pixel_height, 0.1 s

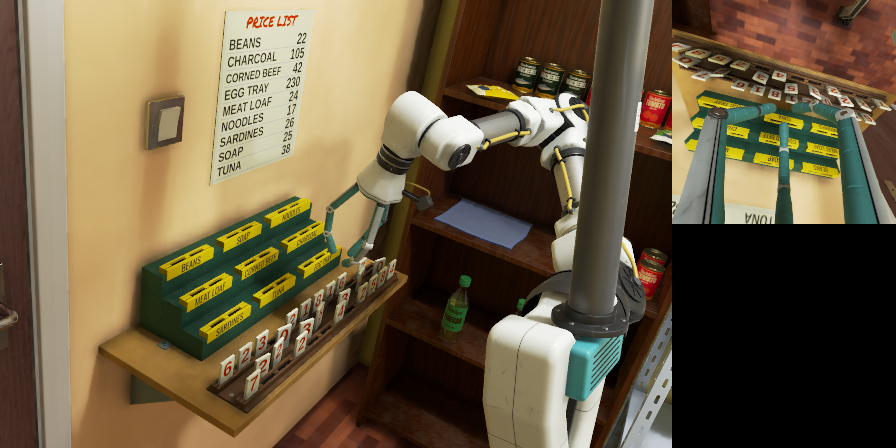R 108 538 1011, -23 96 13, -71 -7 -70, 28, tips 0 -21 199, 18 10 200, -18 10 200. Base. Camera 711, 7 43 90, 99 -17 0

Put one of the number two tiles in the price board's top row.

R341256168501495499499t500500500i500500500m500500500 B500500500
